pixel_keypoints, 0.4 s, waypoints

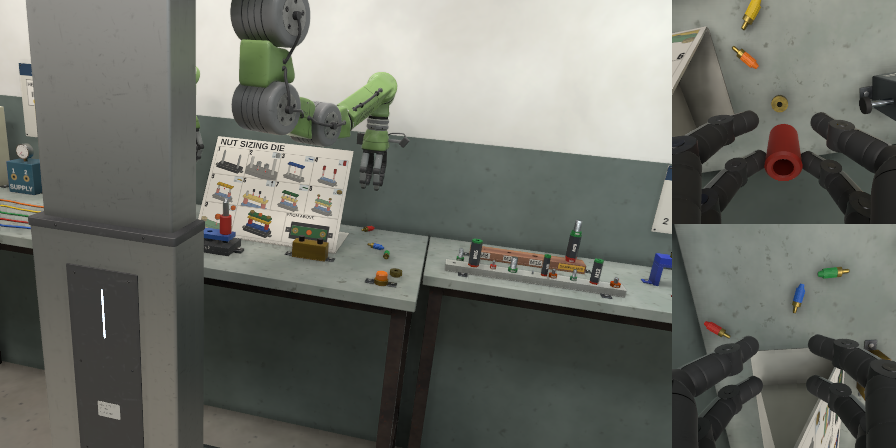R 101 -116 1467, -7 95 29, -26 26 -93, 38, tips 19 -27 146, 18 27 147, -18 26 146, -18 -26 147. L -461 -197 1590, -7 95 29, -91 -18 38, 40, tips 18 28 146, 18 -28 147, -18 -21 148, -18 21 148. Base. Camera 499, 7 -95 -30

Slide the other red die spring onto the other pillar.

R540372493537433491534439497t500499500i500500500m500499500r500500500 L347340493342398493354402495t500500500i500500500m500514496r500486496 B401475500
